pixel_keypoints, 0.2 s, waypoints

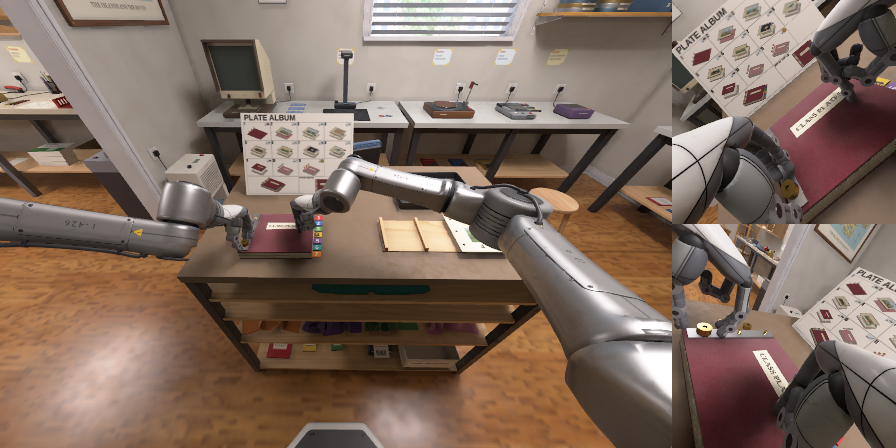R -110 17 688, -18 73 66, -63 -60 49, 0, tips 22 48 87, 19 52 134, 7 47 80, -11 44 72. L -263 46 639, -2 75 66, -8 66 -75, 34, tips 14 -24 134, 26 -74 136, 6 -74 135, -11 -44 66. Base. Head 0 42. Camera 516, 0 -74 -67

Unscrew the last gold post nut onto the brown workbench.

R467463509466513507463507508t500500501i499503500m500500500r500500500 L393472499397531506417515495t500499500i499499499m500498501r500501504 B500501500 E501500
